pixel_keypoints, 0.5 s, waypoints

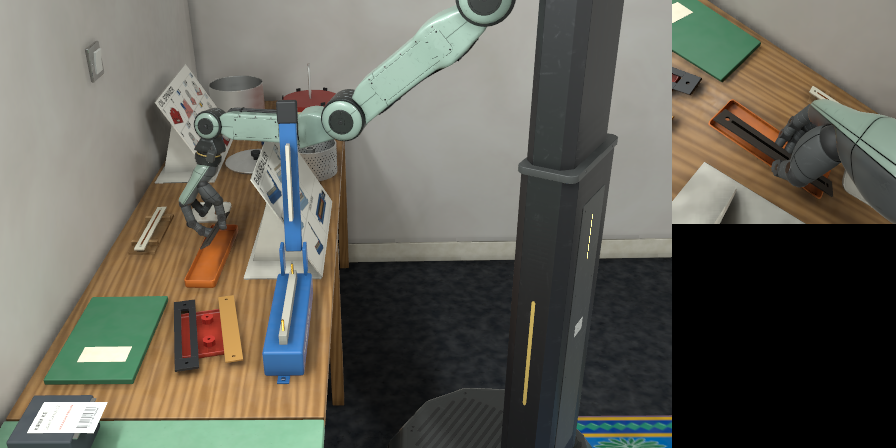R -306 8 1869, 46 85 27, -89 41 21, 20, tips 19 37 148, 31 76 150, 8 76 150, -13 52 67. Base. Camera 941, -4 -89 -46

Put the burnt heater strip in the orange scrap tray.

R355449502383507503375513502t502523492i498489497m500489496r500499500 B499500500
